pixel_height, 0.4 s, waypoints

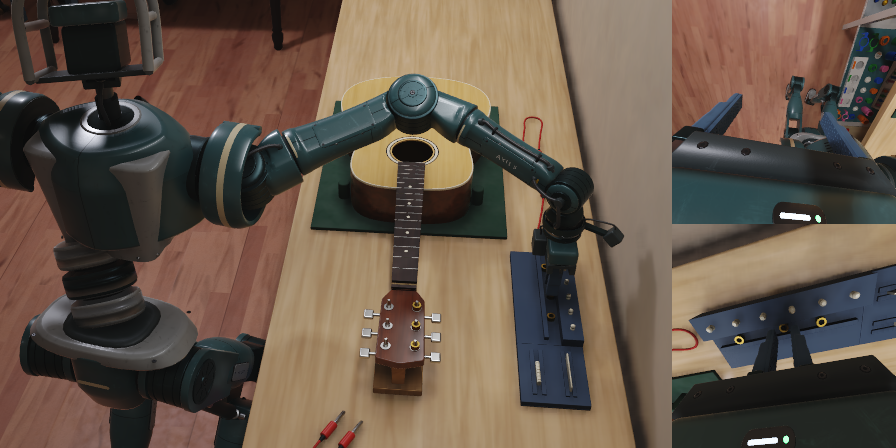R 359 1073 1093, 0 100 -1, -11 -1 -99, 19. L -590 775 1560, 0 100 0, 96 0 -28, 110. Base. Camera 1119, -2 65 76, 100 2 0

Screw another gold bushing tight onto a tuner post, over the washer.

R550290026 L047019344 B500500500
